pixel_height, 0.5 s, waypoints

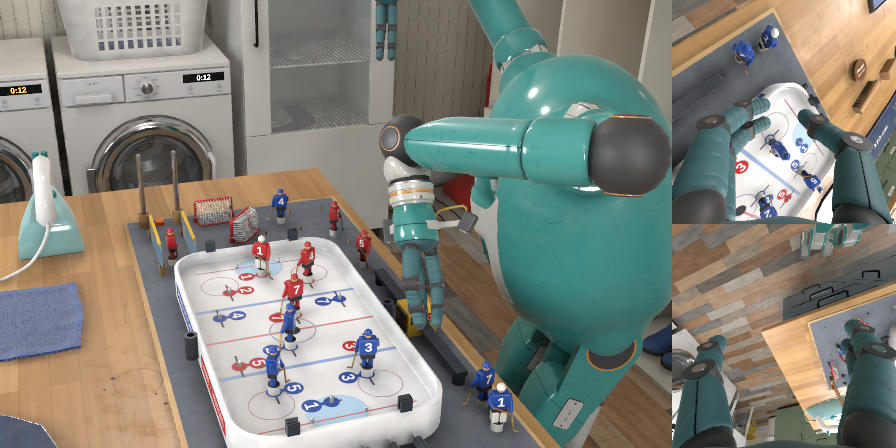R 102 405 1718, -1 100 0, 2 0 -100, 126, tips 0 -75 146, 12 74 147, -12 74 147. L 121 575 933, 9 84 -54, -33 -48 -81, 30, tips 0 24 145, 12 -23 147, -12 -23 147. Base. Camera 718, 0 43 90, 100 -1 0

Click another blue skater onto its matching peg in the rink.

R382043313 L457319143531454528501t500501500i500500500m500500499
